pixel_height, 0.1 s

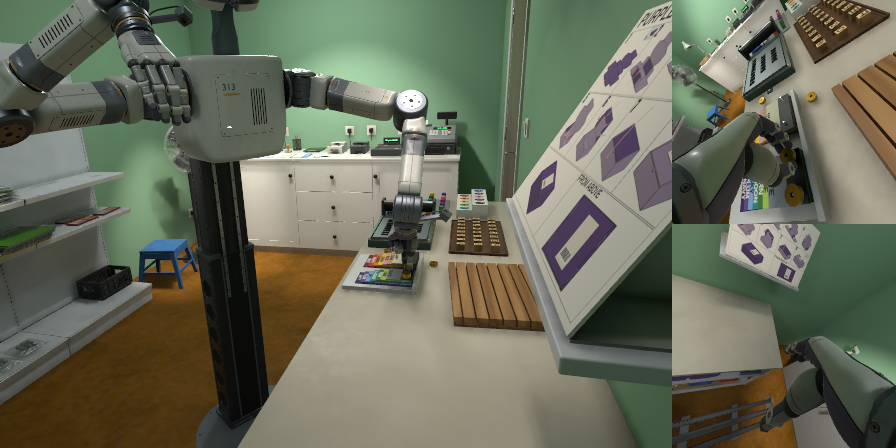R -283 35 775, 0 100 0, 64 0 -77, 96, tips 15 -12 123, 21 106 124, 4 106 125, -13 107 122, -28 104 102. L 187 502 1203, 0 100 0, -4 0 -100, 17, tips 16 -31 124, 23 -63 125, 5 -63 125, -10 -43 56, -22 -42 51. Base. Camera 559, -1 29 96, 100 5 0

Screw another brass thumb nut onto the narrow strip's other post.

R168114524500500500500 L407263057500525500485t499486496i499506498m501507497r500501500l501501501 B500500500
